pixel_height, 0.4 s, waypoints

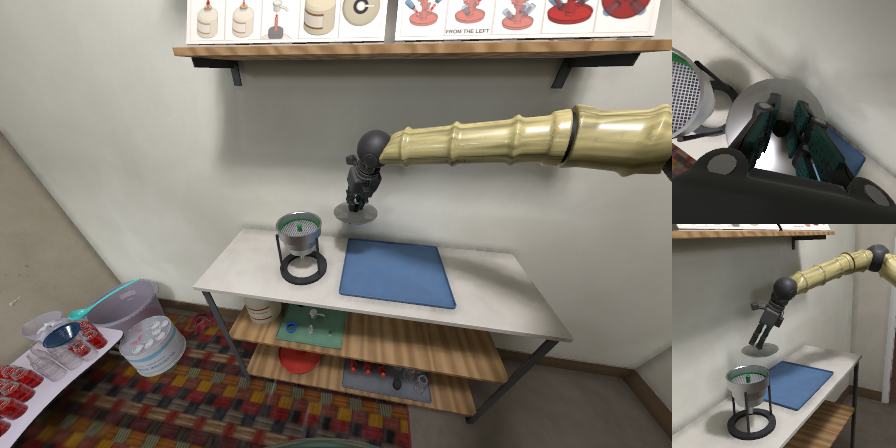R 63 352 649, -13 87 48, 97 1 26, 20. Camera 596, 0 56 83, 100 0 0

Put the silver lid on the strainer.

R331195273500490500480
